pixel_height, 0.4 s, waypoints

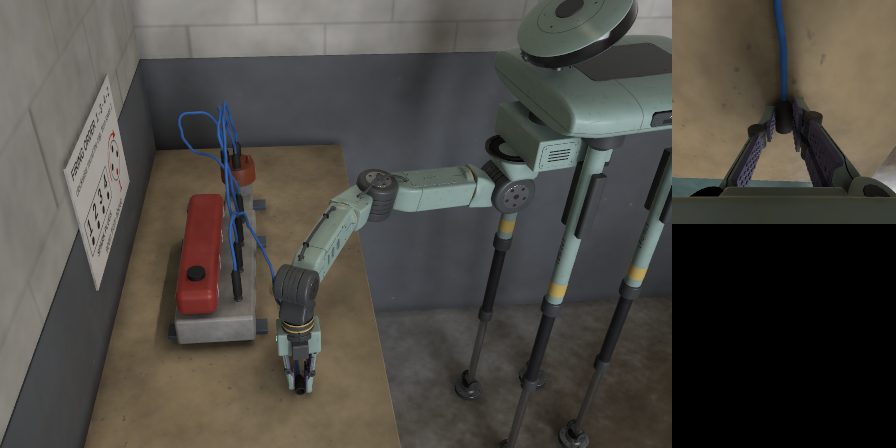R -58 1069 893, 1 100 -7, 99 0 14, 21. Base. Camera 1091, 1 60 80, 100 -2 0

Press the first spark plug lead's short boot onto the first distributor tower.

R297369031504496504479 B500500500
